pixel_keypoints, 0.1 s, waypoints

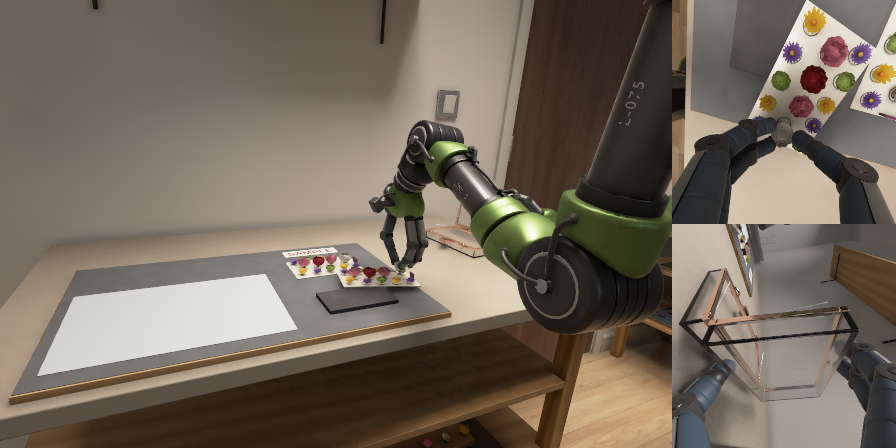R 446 -15 1048, -99 -16 2, 15 -97 -21, 104, tips 0 -61 146, 12 60 147, -12 60 147. L 129 70 778, -2 98 17, -53 -16 83, 15, tips 0 16 145, 12 -16 147, -12 -15 146. Base. Camera 337, 4 -96 -28

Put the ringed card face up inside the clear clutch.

R709501501660519499669461502t500511502i500490501m500489502 L566462501559550493567553508t500496499i500504498m500503498 B500501500
